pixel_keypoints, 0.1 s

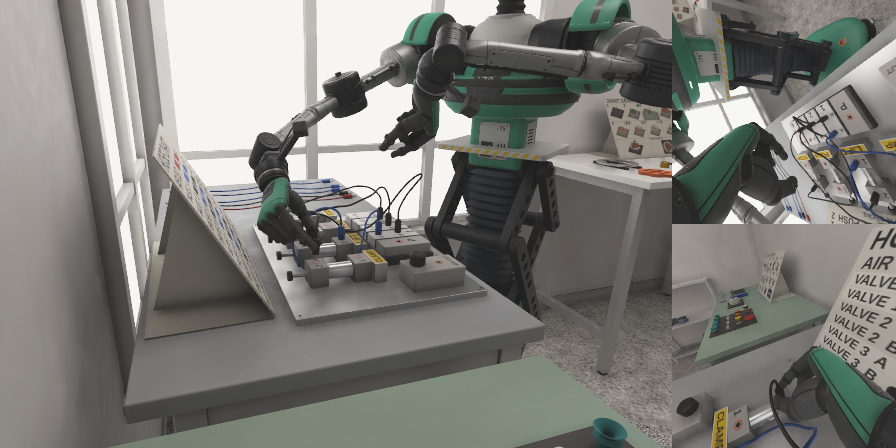R -40 30 792, 66 75 -1, -37 31 -88, 1, tips 14 35 124, 16 59 126, 7 45 63, -10 43 56, -22 41 51. L 108 -145 882, -73 54 42, -59 -18 -79, 15, tips 15 -26 124, 15 -67 125, 7 -43 74, -10 -40 66, -21 -39 59. Base. Camera 365, 0 -95 -31

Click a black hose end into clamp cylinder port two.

R432449501479524498475528504t502509497i501491497m500500500r500500500l500500500 L605327500549382497559392502t500501501i500500500m500500500r500500500l500500500 B500500500
